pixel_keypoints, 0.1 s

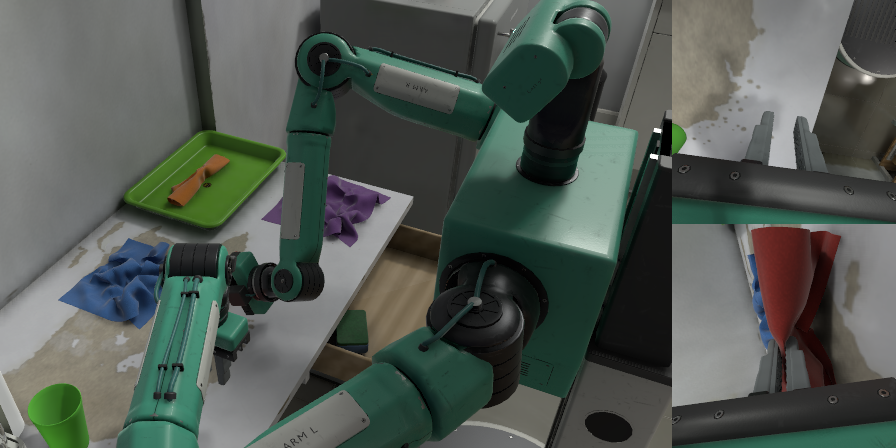R -237 116 1266, -83 9 56, 38 82 43, 6. L -184 224 1018, -1 78 62, 91 26 -31, 22. Base. Camera 1692, 1 -78 -62

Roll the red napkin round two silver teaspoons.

R426590499374585499382604500 L370636500 B500500500
